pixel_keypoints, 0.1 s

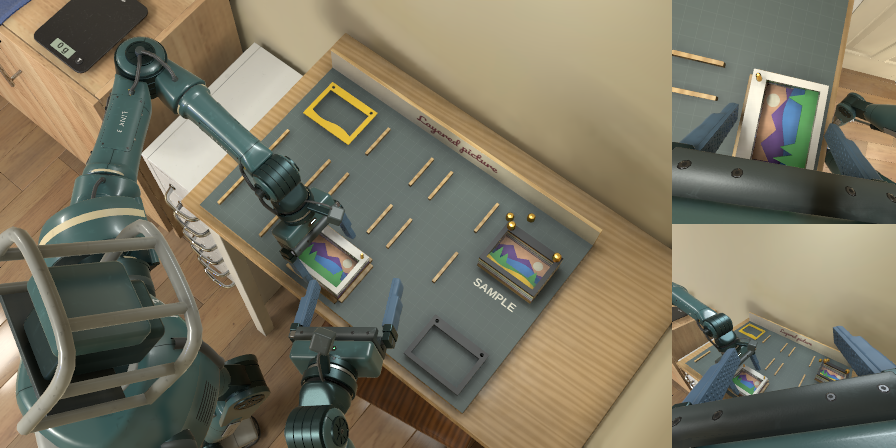R 24 89 1150, 23 -77 60, 91 -4 -41, 110. L -14 55 1527, 39 62 68, -65 71 -28, 102. Base. Camera 2379, -5 -40 -92

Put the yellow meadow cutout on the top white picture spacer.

L462470489468571490513497490
